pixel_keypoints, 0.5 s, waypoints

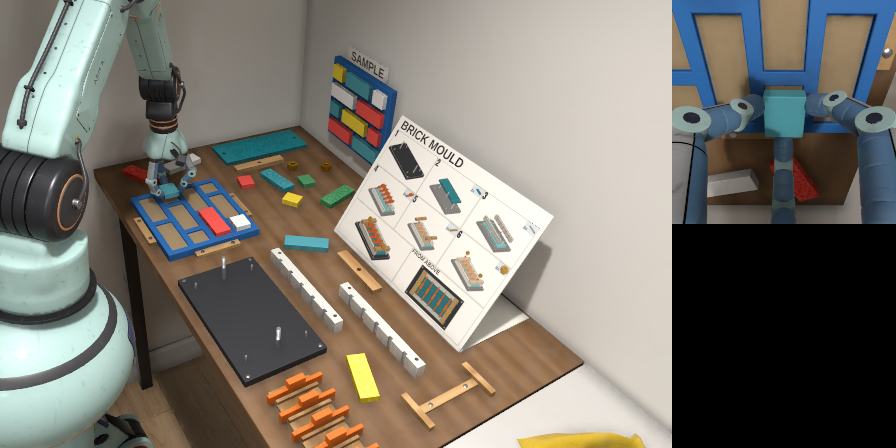R -383 -86 1426, -9 81 58, -99 -3 -11, 37, tips 0 -26 147, 24 14 147, -22 12 146. Base. Camera 844, 9 -81 -58

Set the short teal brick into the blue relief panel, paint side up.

R329378505341448504323446505t500504499i496496499m501500500 B500500500
